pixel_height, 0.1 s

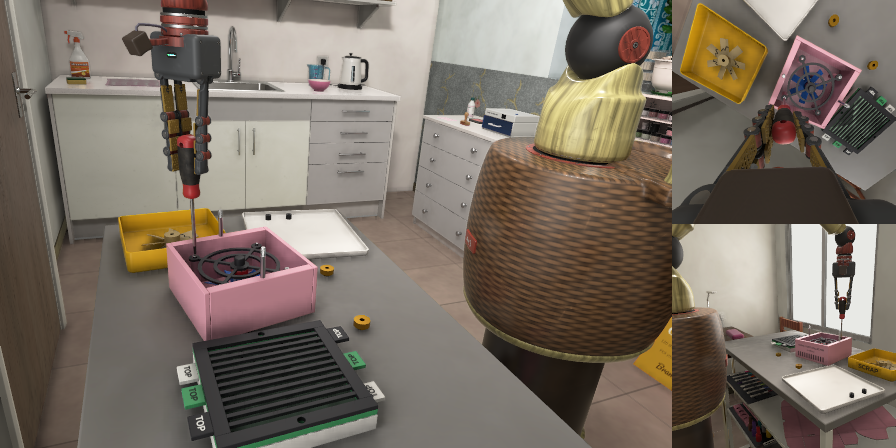R -211 196 717, 0 100 -1, 87 -1 -49, 29. Camera 434, 3 37 93, 100 -7 0

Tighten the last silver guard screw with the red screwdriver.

R189154244500488501491
